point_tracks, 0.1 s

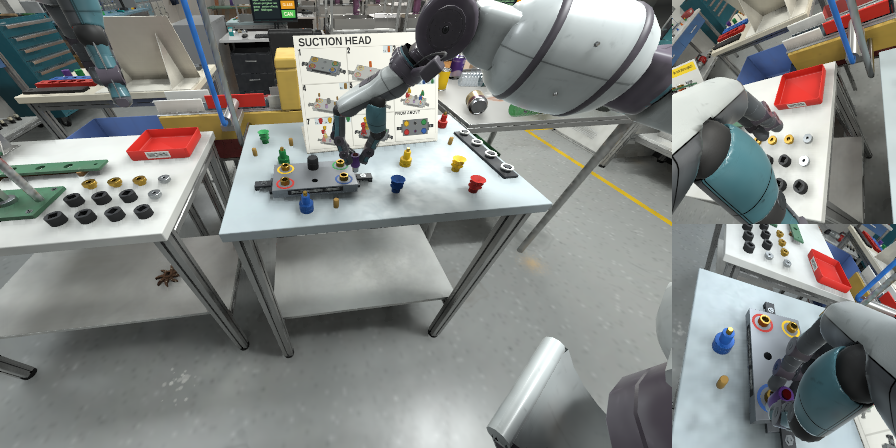R 44 -149 531, 0 71 70, -94 -23 24, 9, tips 21 43 153, 34 72 155, 9 73 154. L -332 -212 366, 0 71 71, 62 55 -55, 119, tips 22 14 152, 30 -130 154, 6 -130 154. Base. Camera 374, 0 -71 -71
0: (359.4, 93.5, 0.446)
1: (362.2, 154.8, 0.527)
2: (349.1, 152.6, 0.534)
3: (0.021, 0.043, 0.153)
4: (0.034, 0.072, 0.155)
5: (0.009, 0.073, 0.154)
10: (44.4, -37.2, 0.281)
11: (117.8, 92.3, 0.328)
12: (106.5, 70.4, 0.405)
13: (0.022, 0.014, 0.152)
14: (0.030, -0.130, 0.154)
15: (0.006, -0.130, 0.154)
base: (0.000, 0.000, 0.000)

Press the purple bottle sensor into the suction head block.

0: (328.8, 93.2, 0.451)
1: (334.1, 153.5, 0.533)
2: (325.4, 152.0, 0.538)
3: (0.025, 0.067, 0.144)
4: (0.031, 0.057, 0.150)
5: (0.008, 0.062, 0.149)
10: (44.6, -36.5, 0.282)
11: (118.0, 92.7, 0.328)
12: (106.8, 70.7, 0.405)
